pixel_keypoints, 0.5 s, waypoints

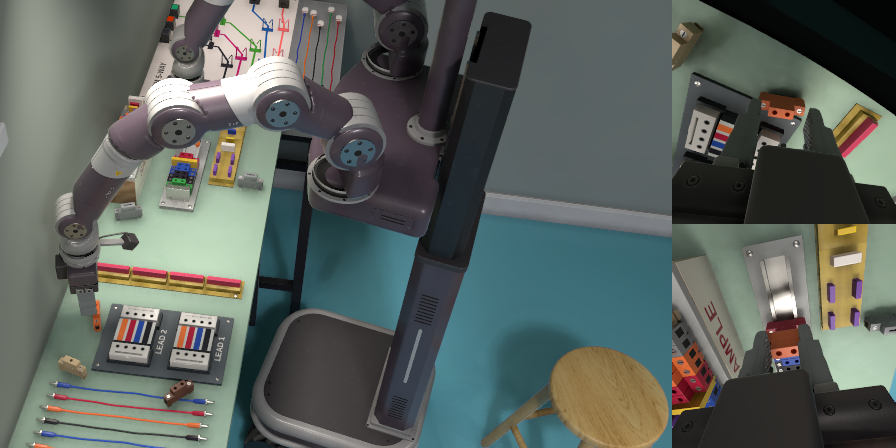R -331 -217 1915, -11 69 72, 99 12 4, 29. L -467 139 1611, -11 68 72, -21 -73 65, 45. Base. Camera 1378, 11 -69 -72

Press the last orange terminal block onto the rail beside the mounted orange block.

R352305510348368510356369510 L246546500 B500500500
